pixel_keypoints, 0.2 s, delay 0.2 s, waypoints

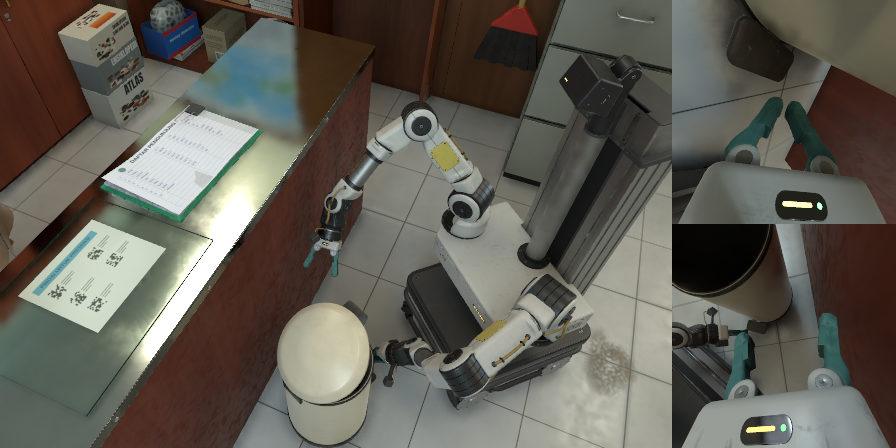R -43 126 1513, -25 95 17, -93 -29 22, 72. L 117 415 1653, -58 27 77, -68 -68 -28, 4. Camera 1652, 1 -64 -77

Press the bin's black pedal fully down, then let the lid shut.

R495506500499572500470557500 L580672487544664481563691493
